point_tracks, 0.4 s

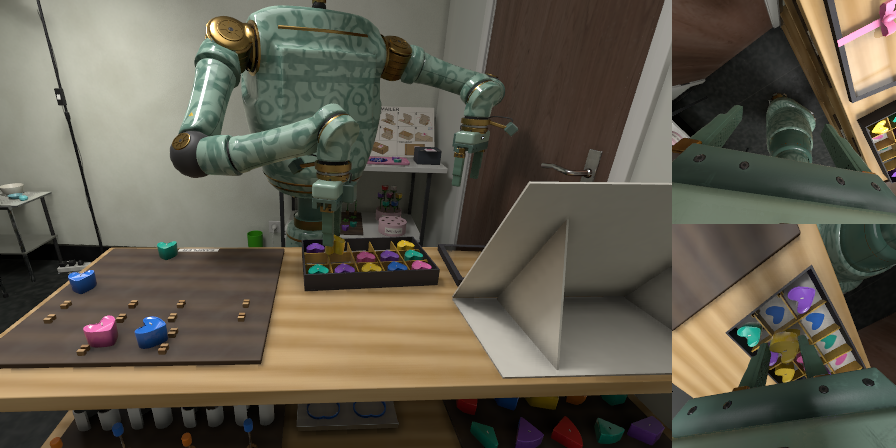R -9 23 711, -2 93 37, 27 -35 90, 40. L 346 -123 925, -3 93 37, -66 26 -71, 110. Base. Camera 366, 2 -93 -37
0: (331.9, 176.8, 0.666)
1: (326.5, 240.0, 0.684)
2: (334.7, 228.9, 0.738)
10: (472.9, 130.3, 0.881)
11: (454.8, 180.8, 0.879)
12: (474.1, 172.8, 0.971)
base: (0.000, 0.000, 0.000)

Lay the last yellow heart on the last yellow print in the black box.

0: (338.8, 176.8, 0.676)
1: (333.5, 238.9, 0.694)
2: (341.7, 228.6, 0.745)
